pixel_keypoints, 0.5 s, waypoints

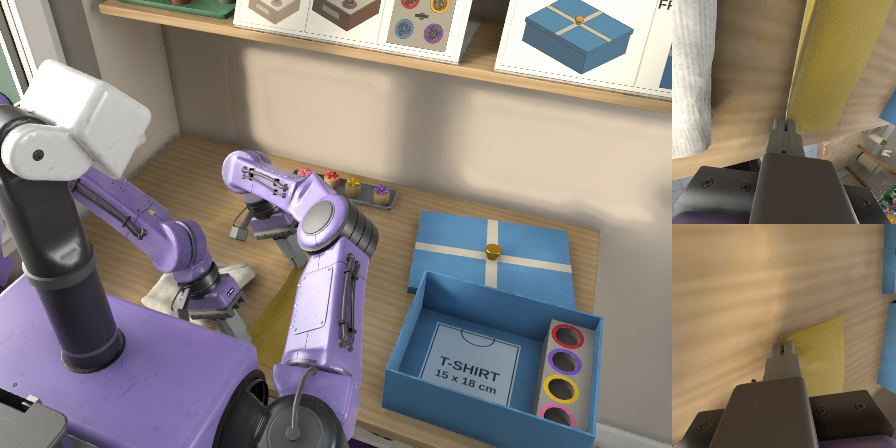R -75 71 1197, 42 80 43, 82 -13 -56, 2. L -164 202 1039, 42 80 43, 82 -13 -56, 2. Base. Camera 841, 1 -77 -64

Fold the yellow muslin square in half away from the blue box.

R434479500454552504469549496 L370594500412672496397672503 B500500500
